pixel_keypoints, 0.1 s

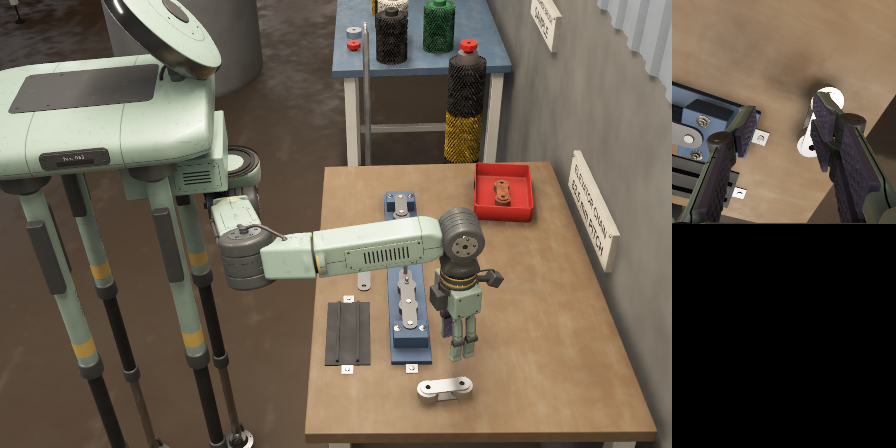R 219 214 1348, 5 80 59, 33 55 -77, 50. Base. Camera 1069, -5 -80 -59

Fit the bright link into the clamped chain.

R615627476605679478618721476 B500500500
